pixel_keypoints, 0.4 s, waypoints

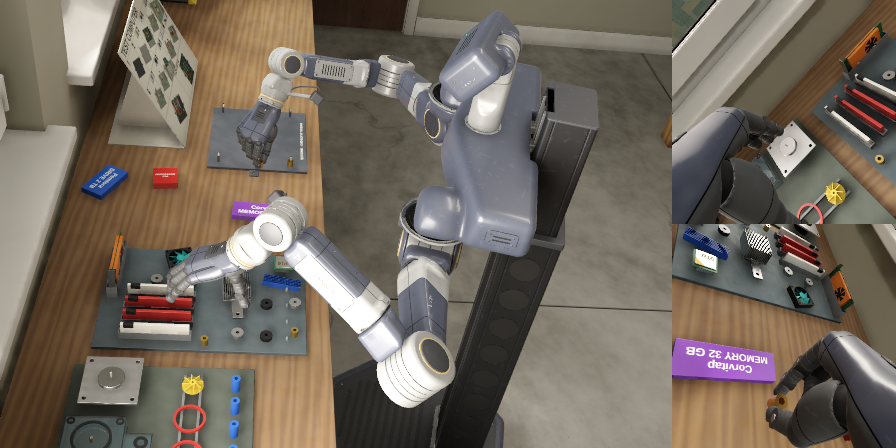R -178 -145 1941, -11 75 66, -48 54 -69, 3, tips 15 33 124, 16 57 125, 7 45 63, -10 42 56, -22 42 51. L -213 120 1414, -11 74 66, 97 21 -8, 96, tips 15 12 123, 21 -106 124, 4 -106 125, -13 -107 122, -28 -104 102. Base. Camera 1293, 11 -74 -66

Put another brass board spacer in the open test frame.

R441293557440352553437356556t501511497i502489496m500500500r500499500l500500500 L376527500 B500500500
